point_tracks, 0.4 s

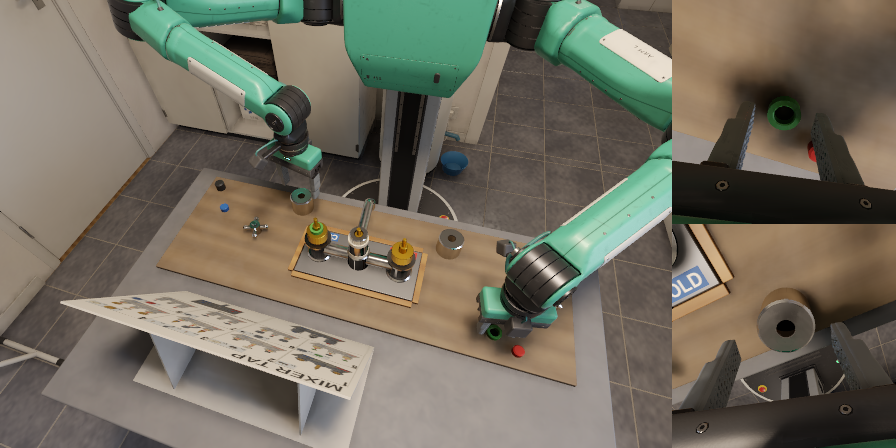R -83 -89 870, 4 60 80, -85 -40 35, 75. L 304 197 705, 4 59 80, 99 7 -10, 47. Base. Camera 730, -4 -59 -80
0: (292.2, 145.4, 0.774)
1: (316.0, 192.5, 0.853)
2: (282.9, 177.5, 0.886)
10: (518.9, 300.3, 0.608)
11: (514.8, 329.3, 0.701)
12: (477.9, 325.7, 0.708)
base: (0.000, 0.000, 0.000)

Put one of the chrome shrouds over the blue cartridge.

0: (292.3, 145.5, 0.774)
1: (316.0, 192.6, 0.853)
2: (283.0, 177.5, 0.886)
10: (516.5, 303.3, 0.618)
11: (512.8, 331.5, 0.711)
12: (476.5, 328.0, 0.718)
